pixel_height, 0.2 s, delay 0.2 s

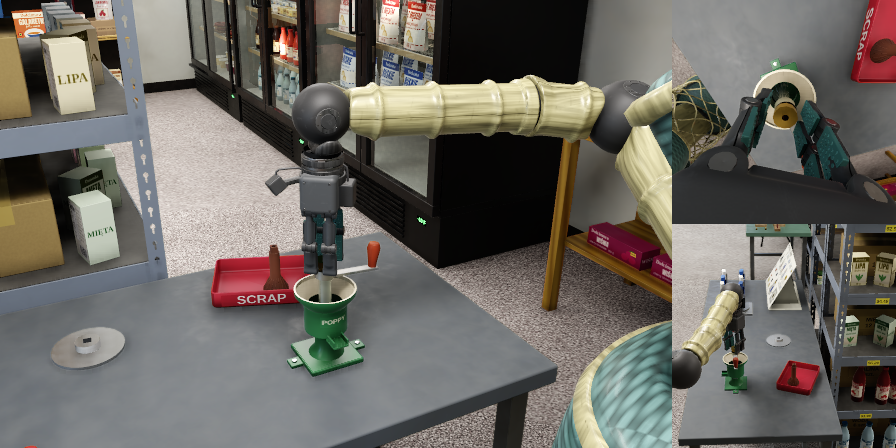R -25 475 943, -1 100 1, 20 -1 98, 40. Camera 664, 0 41 91, 100 1 0

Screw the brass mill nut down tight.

R323255188500530500460
